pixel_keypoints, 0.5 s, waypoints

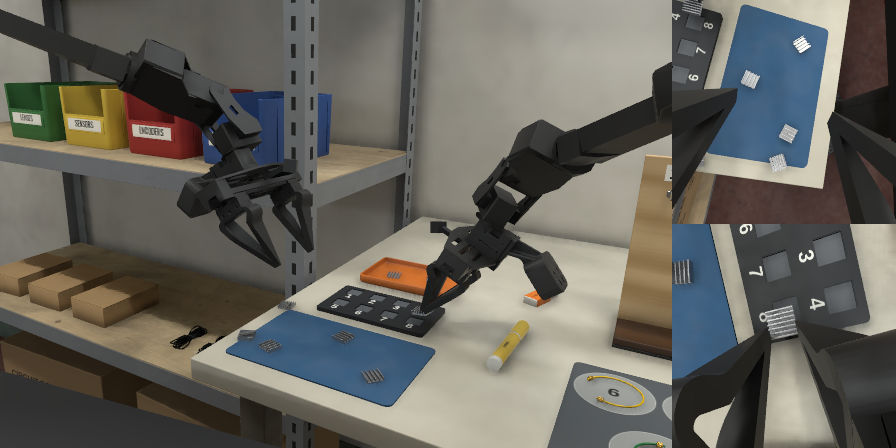R 126 105 737, -45 80 40, 49 -16 86, 19. L -57 32 674, 47 88 -7, -51 21 -83, 66. Camera 341, 2 -96 -28

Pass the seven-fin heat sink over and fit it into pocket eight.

R641521507587632509595621504 L406408500
